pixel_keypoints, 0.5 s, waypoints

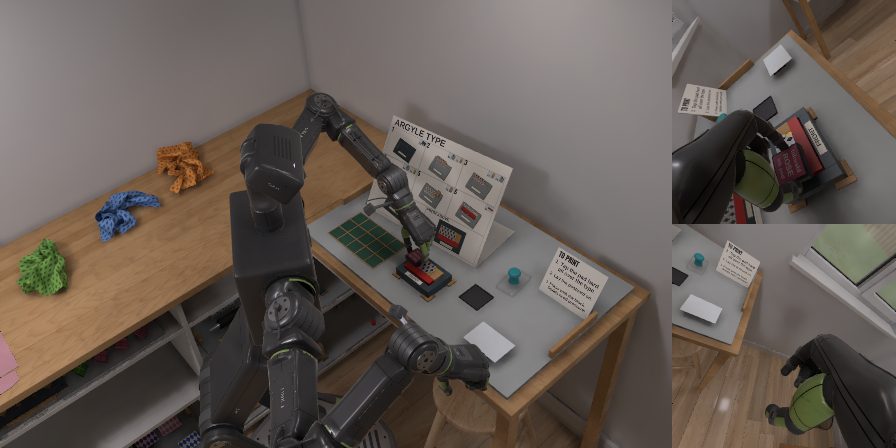R 239 304 1302, 11 73 67, 92 -34 22, 26, tips 15 18 124, 15 75 126, 7 43 74, -10 40 66, -21 39 59. L 223 85 1888, 10 73 67, -63 -48 61, 25, tips 14 -19 124, 17 -73 125, 7 -45 62, -11 -43 56, -22 -41 51. Base. Camera 1438, -11 -73 -67

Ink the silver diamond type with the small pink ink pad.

R625678500612744499636728500t500500500i500500500m500500499r500500500l499500499 L583503496581546493588555498t505458484i504541482m500501501r500501500l501500501 B500500500
